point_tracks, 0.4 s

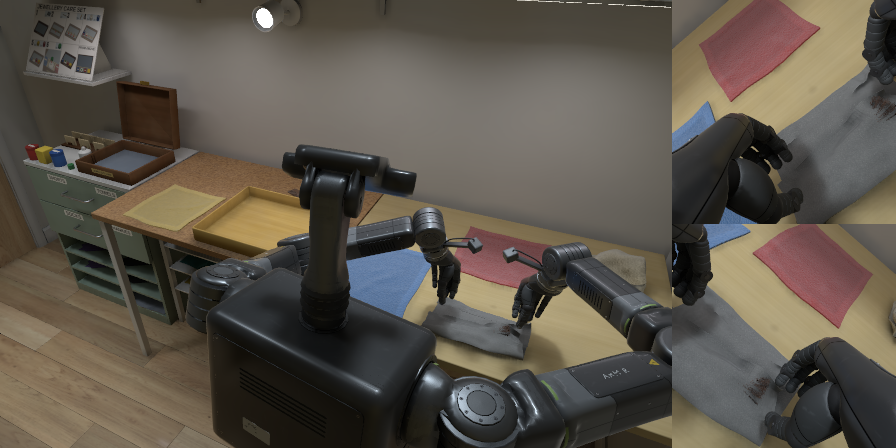R 428 220 1081, -21 92 33, 25 -27 93, 30, tips 15 24 124, 21 69 125, 4 70 125, -13 70 122, -27 72 109. L 274 180 1150, -2 97 25, -57 19 -80, 30, tips 15 -24 124, 21 -69 125, 4 -69 125, -13 -70 122, -27 -72 110. Base. Camera 1602, -1 -84 -54
0: (536.7, 271.6, 1.041)
1: (519.6, 322.1, 1.058)
2: (517.2, 312.2, 1.104)
3: (0.015, 0.024, 0.124)
4: (0.021, 0.069, 0.125)
5: (0.004, 0.070, 0.125)
6: (-0.013, 0.070, 0.122)
7: (-0.027, 0.072, 0.109)
10: (449.4, 249.2, 1.120)
11: (441.5, 298.5, 1.130)
12: (449.2, 292.2, 1.170)
13: (0.015, -0.024, 0.124)
14: (0.021, -0.069, 0.125)
15: (0.004, -0.069, 0.125)
16: (-0.013, -0.070, 0.122)
17: (-0.027, -0.072, 0.110)
base: (0.000, 0.000, 0.000)

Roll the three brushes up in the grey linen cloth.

0: (533.0, 282.4, 1.005)
1: (513.5, 329.1, 1.049)
2: (512.4, 314.8, 1.091)
3: (0.015, 0.025, 0.124)
5: (0.004, 0.069, 0.125)
7: (-0.027, 0.071, 0.109)
10: (445.0, 257.9, 1.080)
11: (440.8, 305.8, 1.114)
12: (449.5, 295.1, 1.149)
